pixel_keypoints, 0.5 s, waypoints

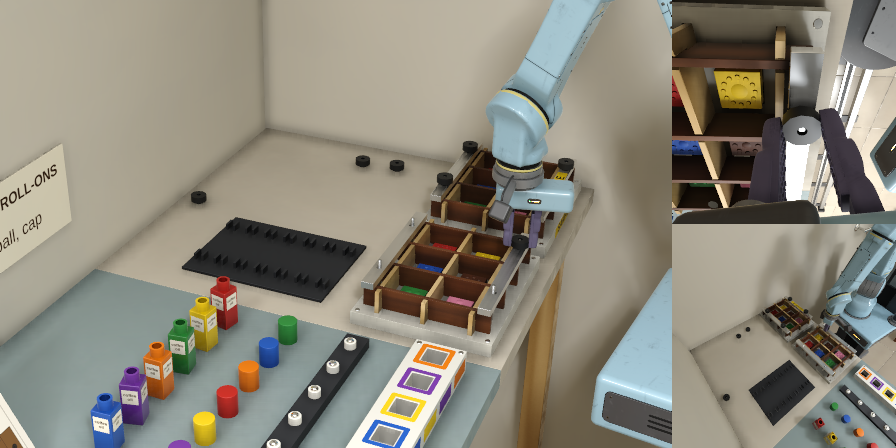R 250 18 1588, -1 88 48, 99 8 -14, 23. Camera 855, 1 -88 -48

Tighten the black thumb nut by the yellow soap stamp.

R684401505674510508681519502
